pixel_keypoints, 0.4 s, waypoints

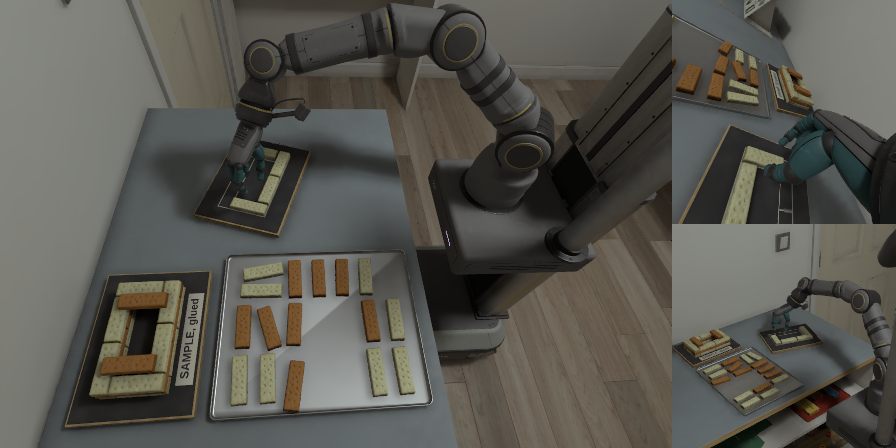R -161 -79 697, 3 63 78, -56 65 -51, 20, tips 12 17 105, 13 62 106, 5 36 62. Base. Camera 631, 6 -55 -83

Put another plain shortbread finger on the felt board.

R388468366418543361396558366t500500500i500500500m500500499 B500500500
